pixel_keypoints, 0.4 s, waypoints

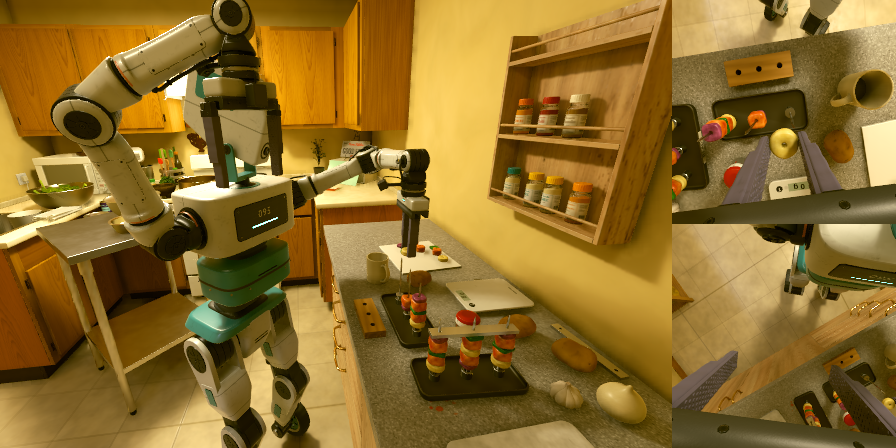R -163 -96 589, 2 94 33, 54 -29 79, 128. L 213 75 894, 1 94 34, -12 -33 94, 39. Base. Camera 1487, -2 -94 -33

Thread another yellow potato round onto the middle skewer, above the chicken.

R408327500384436500442417500 L577491436571545435576558441 B500500500
